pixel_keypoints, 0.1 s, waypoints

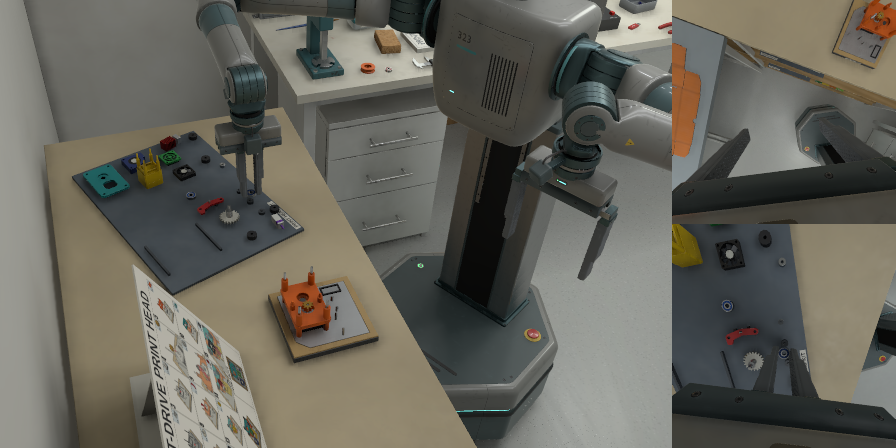R -185 -76 1579, -4 75 66, 94 -20 29, 20. L 341 41 1178, -4 75 66, -74 -46 49, 128. Base. Camera 1043, 4 -75 -66

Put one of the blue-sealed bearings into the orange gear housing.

R422377446420450451429448448 L726450500669505500749570500 B500500500
